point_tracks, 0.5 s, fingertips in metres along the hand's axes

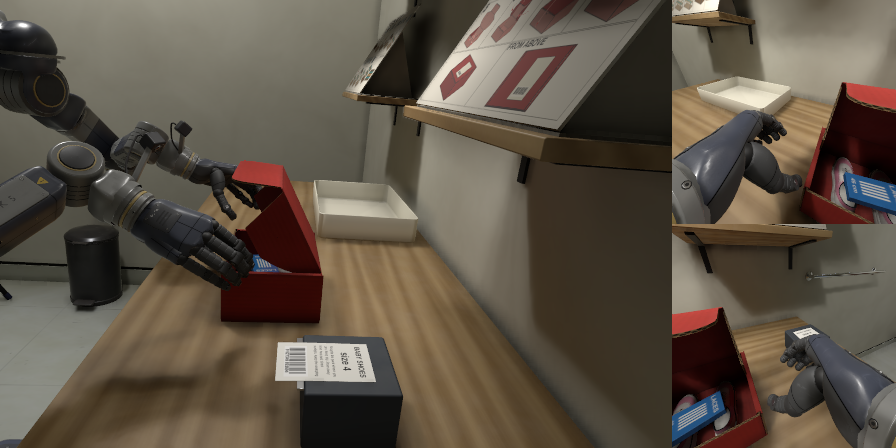R -159 57 658, 46 62 64, 79 6 -62, 54, tips 15 12 124, 21 81 125, 4 81 125, -12 82 121, -28 84 109. L -191 -36 946, 53 84 -5, -64 37 -67, 66, tips 15 -6 125, 21 -87 125, 4 -87 125, -12 -88 121, -27 -87 110. Base. Camera 1193, 9 -95 -30
0: (173.2, 209.7, 0.582)
1: (213.4, 258.3, 0.681)
2: (245.0, 263.9, 0.636)
3 thumb: (0.015, 0.012, 0.124)
4 index: (0.021, 0.081, 0.125)
5 middle: (0.004, 0.081, 0.125)
6 ring: (-0.012, 0.082, 0.121)
7 little: (-0.028, 0.084, 0.109)
10: (216.9, 159.2, 0.952)
11: (229.9, 213.1, 0.917)
12: (261.1, 199.4, 0.975)
13 thumb: (0.015, -0.006, 0.125)
14 index: (0.021, -0.087, 0.125)
15 middle: (0.004, -0.087, 0.125)
16 ring: (-0.012, -0.088, 0.121)
17 little: (-0.027, -0.087, 0.110)
base: (0.000, 0.000, 0.000)

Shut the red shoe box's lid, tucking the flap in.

0: (194.2, 189.9, 0.558)
1: (207.3, 253.4, 0.648)
2: (248.5, 260.6, 0.618)
7 little: (-0.027, 0.084, 0.109)
10: (232.8, 143.3, 0.964)
11: (229.1, 199.9, 0.939)
12: (264.9, 192.6, 0.987)
13 thumb: (0.015, -0.006, 0.124)
16 ring: (-0.013, -0.088, 0.121)
17 little: (-0.027, -0.090, 0.109)
